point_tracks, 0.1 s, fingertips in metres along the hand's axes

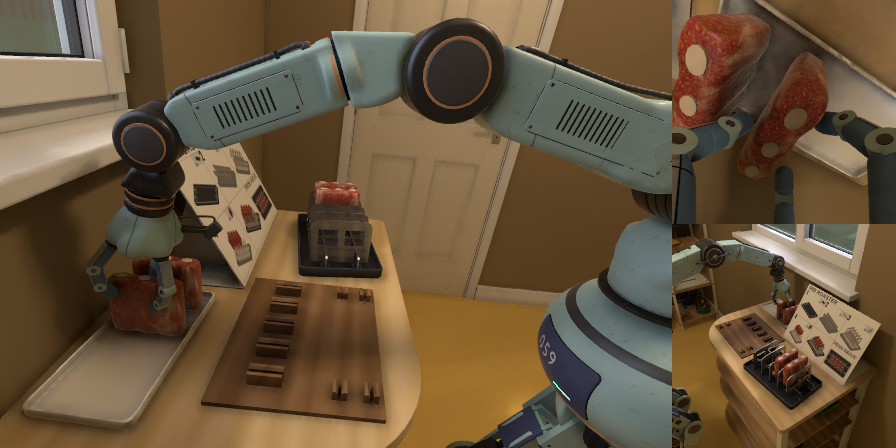R -301 99 555, -33 82 46, -8 46 -88, 59, tips 0 -38 147, 32 19 147, -32 19 146. Base. Camera 435, 10 -91 -40
0: (146.4, 223.1, 0.499)
1: (153.1, 272.2, 0.590)
2: (124.3, 304.4, 0.520)
3 thumb: (0.000, -0.038, 0.147)
4 index: (0.032, 0.019, 0.147)
5 middle: (-0.032, 0.019, 0.146)
base: (0.000, 0.000, 0.000)

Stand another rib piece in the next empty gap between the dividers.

0: (146.6, 224.9, 0.500)
1: (153.1, 273.6, 0.591)
2: (124.3, 306.0, 0.521)
4 index: (0.032, 0.019, 0.146)
